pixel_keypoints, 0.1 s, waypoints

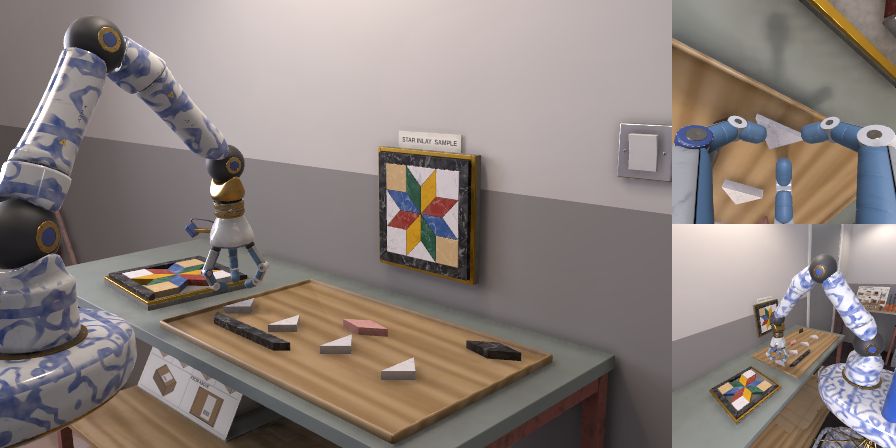R -201 126 1472, 5 96 26, 76 -20 61, 40, tips 0 -28 132, 24 14 132, -24 14 133. Base. Camera 491, -2 -98 -22

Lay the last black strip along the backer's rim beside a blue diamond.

R402526447395621447419611446t500500500i500500500m500500500 B500501500
